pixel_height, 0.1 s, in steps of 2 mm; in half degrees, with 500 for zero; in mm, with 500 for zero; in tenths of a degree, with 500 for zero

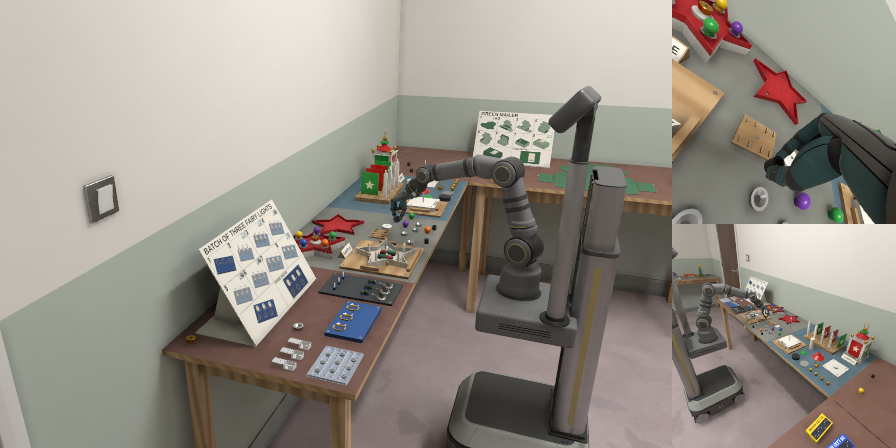R 237 773 2031, 0 100 0, -77 0 63, 3, tips 13 30 104, 13 53 105, 6 38 53. Base. Camera 1640, 0 37 93, 100 1 0

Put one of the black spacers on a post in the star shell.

R389220436500484500497t501514495i502486495m500500500
